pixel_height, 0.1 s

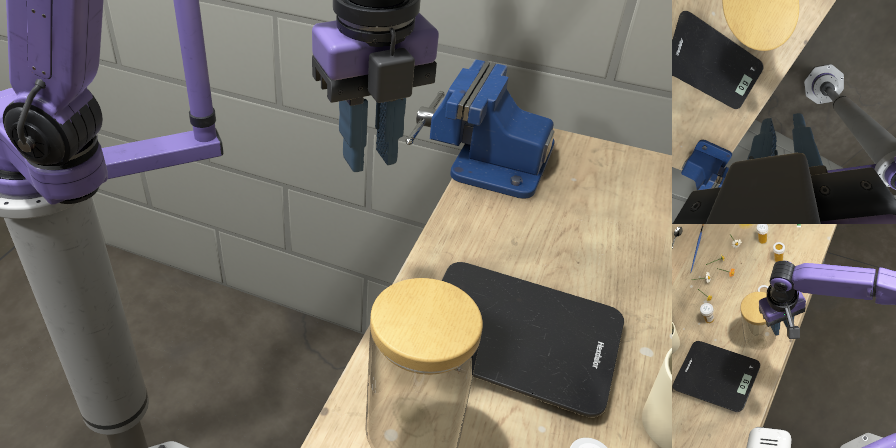R 32 383 550, 0 100 0, -94 0 -35, 22. Camera 664, 0 65 76, 100 0 0

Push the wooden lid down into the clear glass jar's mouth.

R389182272500500500478
